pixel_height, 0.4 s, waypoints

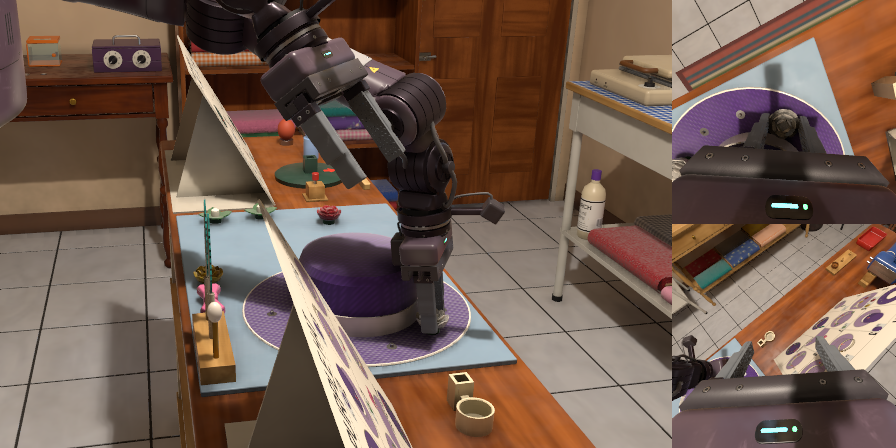R 39 232 780, 58 77 -28, -43 0 -90, 89. L 139 510 996, 13 99 -4, -30 0 -96, 41. Base. Camera 546, 1 36 93, 100 -2 0

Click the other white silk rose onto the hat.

R371159314500500500500 L432315034501500500515 B500500500
